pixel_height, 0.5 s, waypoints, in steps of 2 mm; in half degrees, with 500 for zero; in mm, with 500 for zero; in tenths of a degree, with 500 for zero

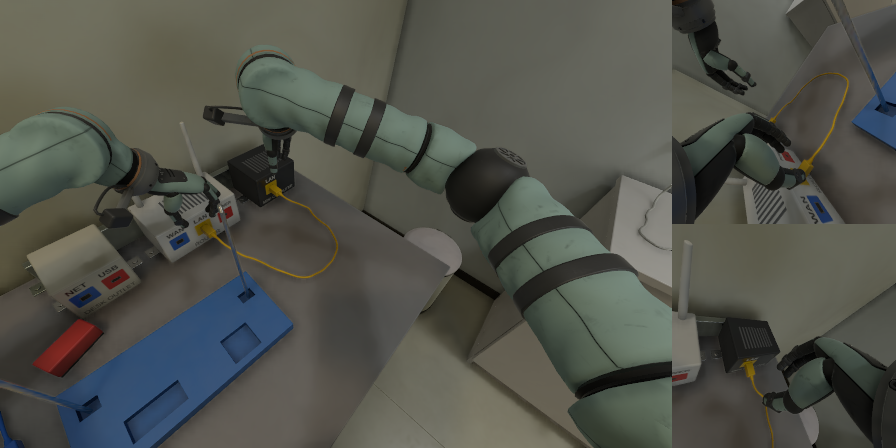R -88 316 446, -9 100 1, 9 0 100, 34, tips 12 16 105, 18 63 105, 3 63 105. L -217 371 343, -6 100 6, -73 0 -68, 35, tips 13 -16 104, 18 -63 105, 4 -63 105. Base. Camera 1249, 6 73 68, 100 -8 0

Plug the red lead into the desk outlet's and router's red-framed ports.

R274144501503430484501t500500500i500500500m500500500 L166202461501525500501t500501500i500500500m500500500 B500500500
